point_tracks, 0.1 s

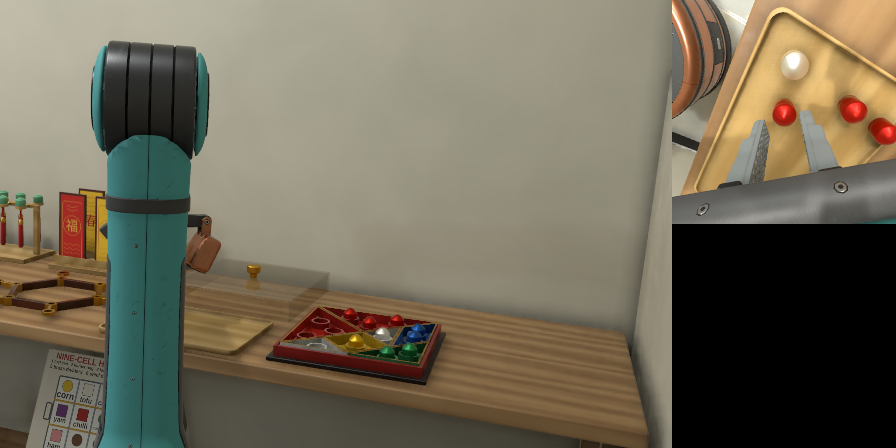R -325 141 1409, -6 98 18, -42 -19 89, 31. Camera 468, 7 -98 -18
0: (156.8, 235.8, 1.388)
1: (158.3, 304.9, 1.386)
2: (152.1, 297.0, 1.432)

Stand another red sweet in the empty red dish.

0: (157.0, 237.9, 1.389)
1: (158.4, 306.9, 1.387)
2: (152.2, 299.0, 1.433)
